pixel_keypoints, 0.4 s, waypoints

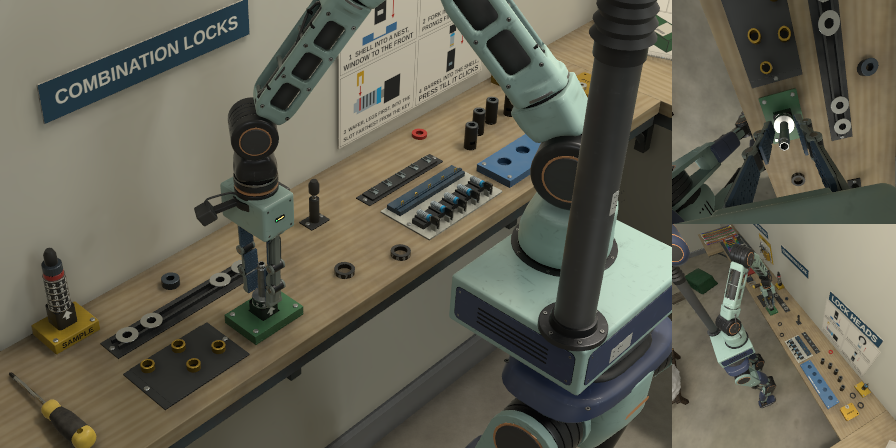R -112 93 1680, 0 80 60, -71 -42 56, 37. Base. Camera 1154, 0 -80 -60

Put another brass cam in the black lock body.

R422491498439599497411571499
